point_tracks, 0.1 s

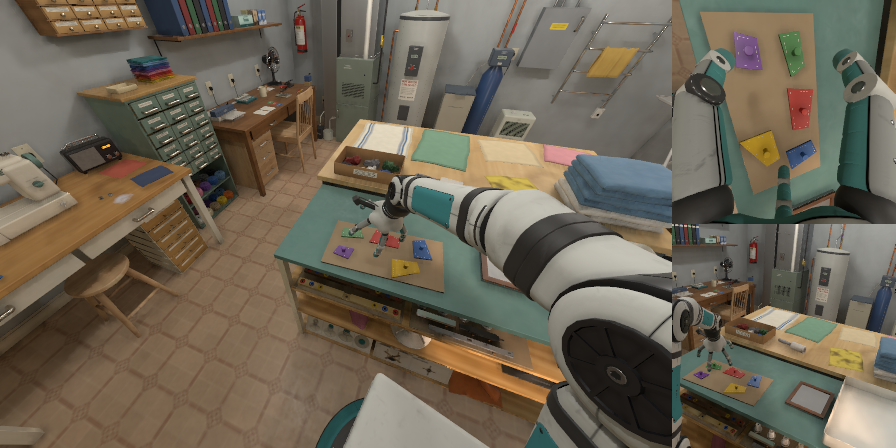R 136 13 736, -10 35 93, 97 -17 17, 158, tips 0 -87 147, 83 -27 147, 51 71 147, -51 71 147, -83 -27 147. Base. Camera 702, 0 -70 -71
0: (388.0, 212.8, 0.624)
1: (350.2, 231.7, 0.721)
2: (401.3, 222.4, 0.751)
3: (0.000, -0.087, 0.147)
4: (0.083, -0.027, 0.147)
5: (0.051, 0.071, 0.147)
6: (-0.051, 0.071, 0.147)
7: (-0.083, -0.027, 0.147)
base: (0.000, 0.000, 0.000)

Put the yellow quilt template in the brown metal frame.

0: (392.3, 216.3, 0.626)
1: (356.6, 234.1, 0.725)
2: (402.7, 225.9, 0.751)
3: (0.000, -0.077, 0.147)
4: (0.074, -0.024, 0.147)
5: (0.045, 0.063, 0.147)
6: (-0.045, 0.063, 0.147)
7: (-0.074, -0.024, 0.147)
